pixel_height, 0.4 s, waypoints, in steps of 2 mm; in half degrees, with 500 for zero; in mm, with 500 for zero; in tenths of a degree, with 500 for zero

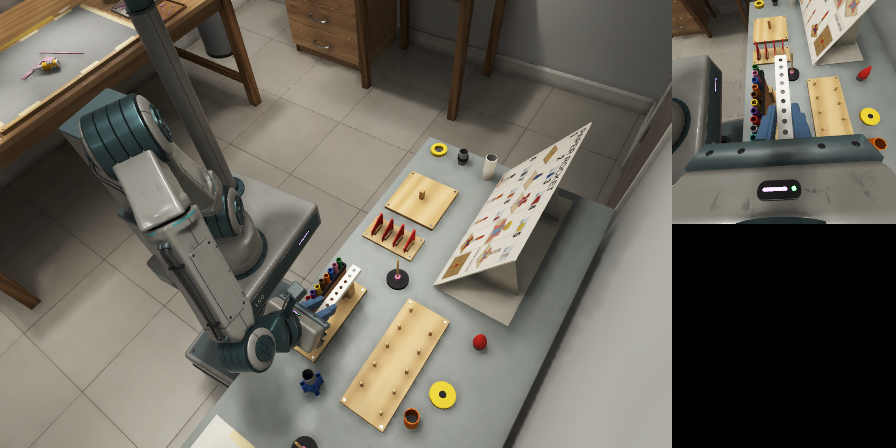R -111 815 378, 45 66 60, 80 0 -60, 20. Base. Camera 1785, -9 81 57, 99 11 0

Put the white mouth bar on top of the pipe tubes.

R320301485507499510493 B500500500
